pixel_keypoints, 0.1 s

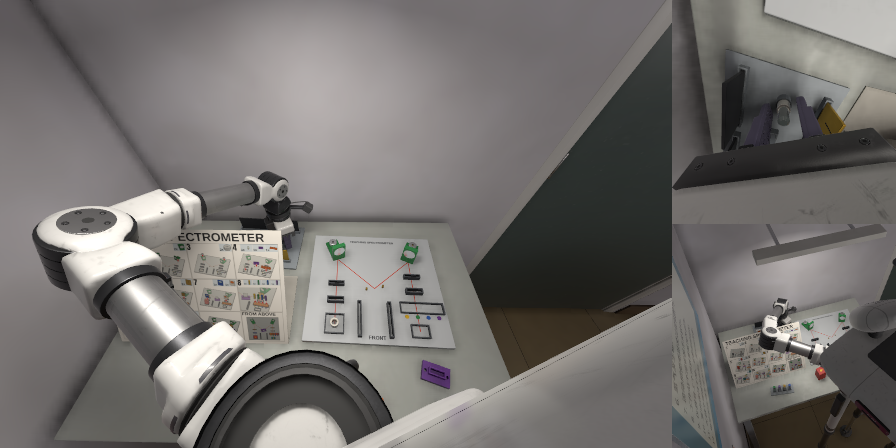R -162 55 784, 0 67 74, 43 67 -61, 34. Base. Head -20 48. Camera 655, 0 -67 -74

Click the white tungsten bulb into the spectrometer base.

R443485500448519490451528510 B500500500 E500500
